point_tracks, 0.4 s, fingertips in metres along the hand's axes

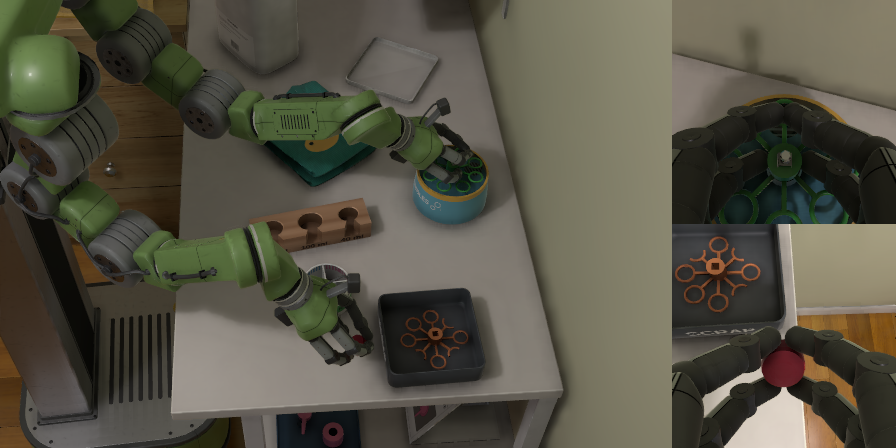R 31 181 1421, 57 55 61, 3 72 -69, 2, tips 19 -9 146, 18 9 146, -18 9 147, -18 -10 146. L 219 -119 1687, 71 21 67, 33 74 -59, 0, tips 18 6 146, 18 -7 146, -18 -17 146, -18 19 146. Base. Camera 1350, 1 -62 -78
0: (308.6, 302.8, 1.348)
1: (354.9, 336.9, 1.429)
2: (355.6, 348.6, 1.414)
3 thumb: (0.019, -0.009, 0.146)
4 index: (0.018, 0.009, 0.146)
5 middle: (-0.018, 0.009, 0.147)
6 ring: (-0.018, -0.010, 0.146)
10: (413.3, 138.6, 1.607)
11: (459.6, 160.7, 1.682)
12: (455.0, 152.9, 1.693)
13 thumb: (0.018, 0.006, 0.146)
14 index: (0.018, -0.007, 0.146)
15 middle: (-0.018, -0.017, 0.146)
16 ring: (-0.018, 0.019, 0.146)
base: (0.000, 0.000, 0.000)

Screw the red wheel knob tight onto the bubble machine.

0: (320.2, 286.2, 1.361)
1: (362.5, 321.2, 1.444)
2: (364.0, 332.9, 1.428)
3 thumb: (0.018, -0.009, 0.146)
4 index: (0.018, 0.009, 0.147)
10: (413.4, 138.5, 1.607)
11: (470.5, 179.1, 1.654)
12: (444.7, 135.1, 1.721)
13 thumb: (0.018, 0.070, 0.147)
14 index: (0.018, -0.070, 0.146)
15 middle: (-0.018, -0.072, 0.145)
16 ring: (-0.018, 0.073, 0.145)
